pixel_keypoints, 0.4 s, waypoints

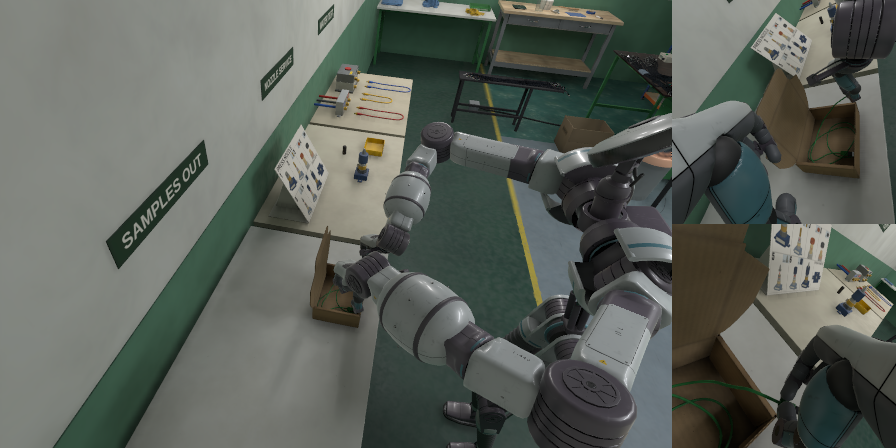R 117 147 1456, -5 76 65, -26 -64 73, 0, tips 24 45 134, 27 68 135, 9 56 78. L 35 205 1106, -5 76 65, 41 61 -68, 26, tips 24 -26 133, 25 -90 135, 9 -54 92. Base. Camera 1166, 6 -76 -65

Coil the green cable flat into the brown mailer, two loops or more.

R529536504526573503526568504t501514492i501492497m500500501 L515564500516618497507596502t500500500i500500500m500500500 B500500500
